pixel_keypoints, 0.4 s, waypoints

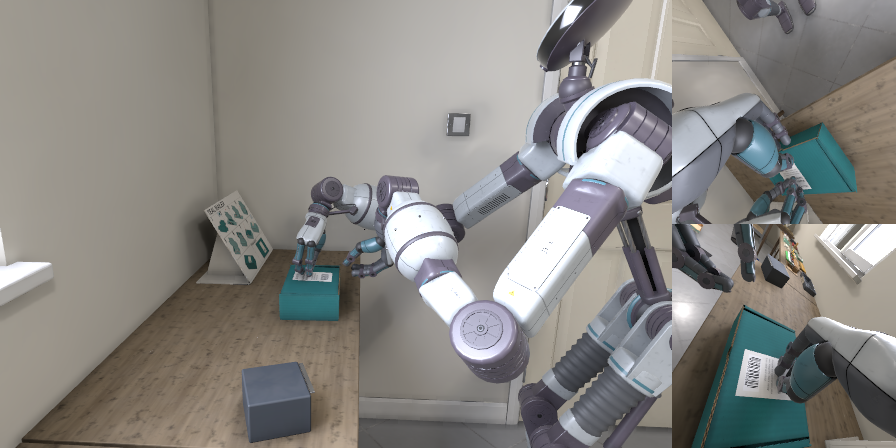R -85 137 1374, -16 96 24, -36 17 -92, 0, tips 20 43 151, 31 61 154, 5 63 154. L 48 113 1250, -78 46 42, -62 -64 -44, 16, tips 22 -40 153, 30 -77 154, 6 -76 155. Base. Camera 1333, 1 -97 -24

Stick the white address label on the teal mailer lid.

R486513501482568501479571501t504530488i498481490m501490494 L556536471515557480521567476t500501500i500500500m500500499 B500500500
